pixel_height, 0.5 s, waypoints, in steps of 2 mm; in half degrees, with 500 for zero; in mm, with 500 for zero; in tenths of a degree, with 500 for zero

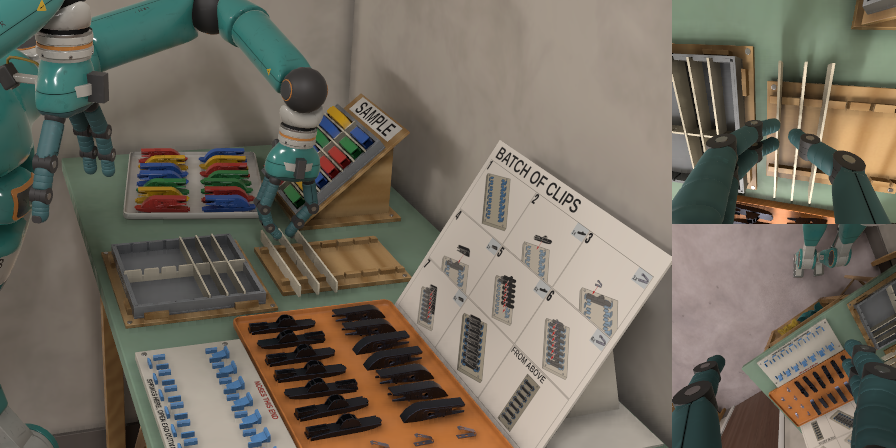R -274 432 1076, 0 100 0, 22 0 98, 126, tips 0 -75 146, 12 74 147, -12 74 147. L -51 681 1547, -11 99 -4, 93 12 34, 9, tips 0 13 146, 12 -12 147, -12 -12 146. Base. Camera 1545, 2 40 92, 100 -5 0

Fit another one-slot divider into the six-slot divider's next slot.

R071183556i500500500 L308232426500500499500t500500500i500500500m500500500 B500500500
